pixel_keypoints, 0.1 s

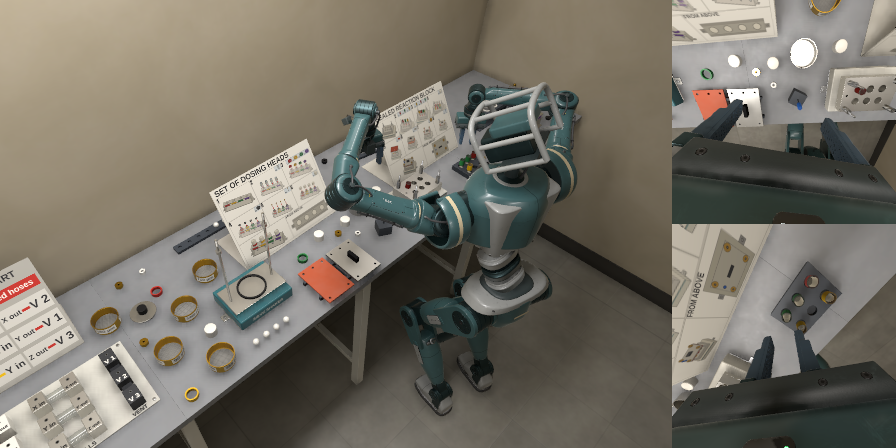R 523 -334 1928, -1 71 70, 100 2 -1, 30. L 90 -194 1587, 1 70 71, 89 -33 32, 110. Base. Camera 2094, 0 -71 -71

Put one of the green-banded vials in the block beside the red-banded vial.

R637343521625381520637381519 L527366500 B500500500
